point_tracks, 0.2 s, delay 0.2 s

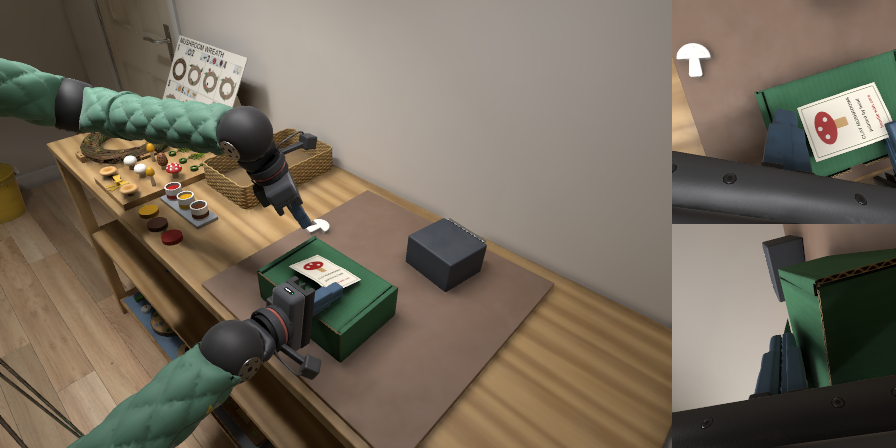R -3 116 741, 68 -30 67, -11 86 50, 0. L -61 -7 824, 40 66 63, 28 57 -77, 0. Base. Camera 643, 0 -80 -59
0: (279.4, 322.3, 0.661)
1: (333.7, 286.1, 0.736)
2: (332.5, 295.2, 0.746)
10: (271.9, 173.4, 0.748)
11: (304.2, 222.5, 0.816)
12: (301.8, 216.6, 0.832)
base: (0.000, 0.000, 0.000)

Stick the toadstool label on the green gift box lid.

0: (279.8, 325.7, 0.665)
1: (333.8, 289.4, 0.740)
2: (332.6, 298.4, 0.750)
10: (271.8, 173.5, 0.747)
11: (304.1, 222.6, 0.815)
12: (301.8, 216.7, 0.831)
